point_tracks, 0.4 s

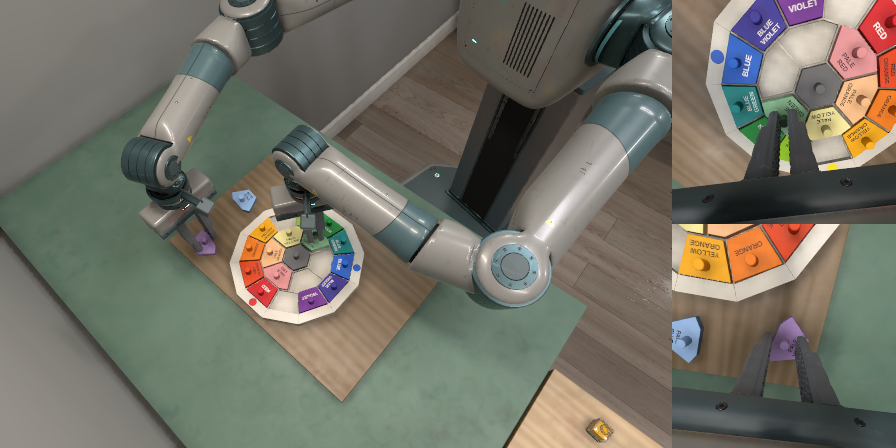R -279 31 881, 4 49 87, -64 68 -36, 30. L -44 21 867, 4 50 87, -97 22 -8, 10. Base. Camera 808, -3 -50 -87
0: (182.3, 207.9, 0.777)
1: (211.3, 229.7, 0.890)
2: (193.5, 246.0, 0.873)
10: (308.6, 202.1, 0.763)
11: (306.8, 234.9, 0.866)
12: (321.1, 231.7, 0.869)
base: (0.000, 0.000, 0.000)

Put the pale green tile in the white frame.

0: (183.2, 208.4, 0.781)
1: (206.5, 235.3, 0.889)
2: (199.4, 241.8, 0.882)
10: (309.3, 204.1, 0.770)
11: (301.2, 238.0, 0.872)
12: (327.2, 232.1, 0.877)
